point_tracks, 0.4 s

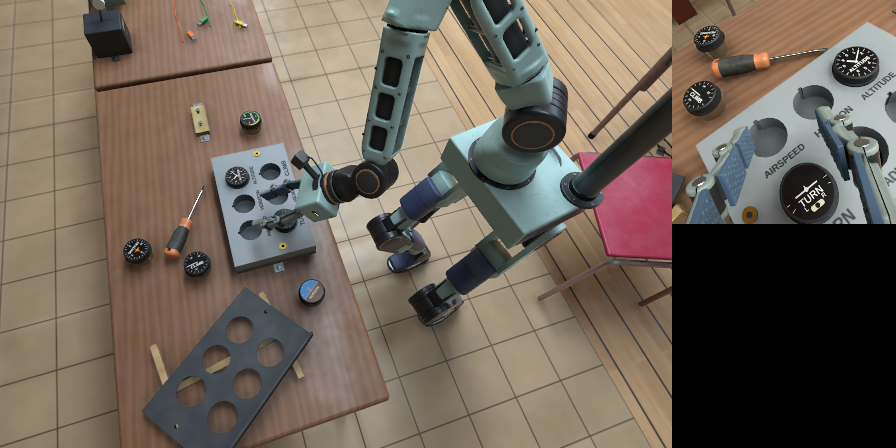R -151 -33 872, -78 18 59, 14 -87 46, 63. Base. Camera 874, 6 -46 -89
0: (306.6, 195.1, 0.801)
1: (261.1, 224.3, 0.853)
2: (269.6, 191.6, 0.892)
base: (0.000, 0.000, 0.000)

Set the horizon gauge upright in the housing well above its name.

0: (333.3, 227.1, 0.771)
1: (286.9, 260.8, 0.820)
2: (290.3, 224.8, 0.859)
